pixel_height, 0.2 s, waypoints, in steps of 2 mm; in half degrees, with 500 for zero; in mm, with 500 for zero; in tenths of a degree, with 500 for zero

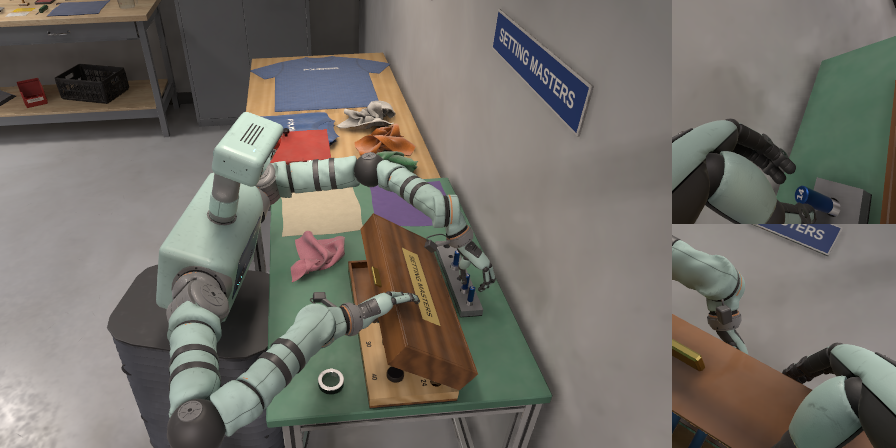R 111 835 804, 52 71 47, 78 -62 7, 81, tips 13 -7 103, 18 87 105, 3 90 105. L 319 905 953, 0 100 0, -86 0 52, 30, tips 12 -18 105, 17 -60 105, 4 -61 105. Base. Camera 1847, -1 60 80, 100 2 0

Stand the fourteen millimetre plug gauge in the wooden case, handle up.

R394308506500500500500t501502501i500503499 L472283471500500500501t500500500i500500500m500500500 B500500500
